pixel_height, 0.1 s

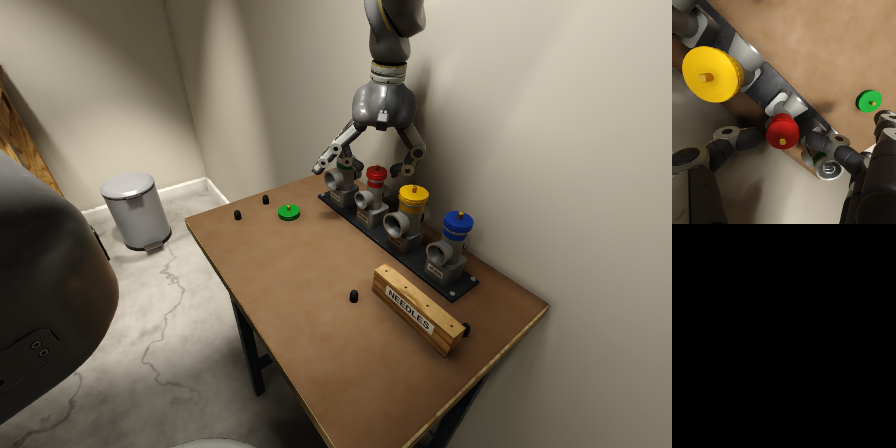R 92 325 603, 0 100 2, -98 0 20, 52, tips 0 -39 160, 30 115 165, 0 36 163, -30 113 166. Camera 458, 2 61 79, 100 -3 0

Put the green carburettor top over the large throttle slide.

R375165144500500500501t500500501i500509492m500500501r500506495
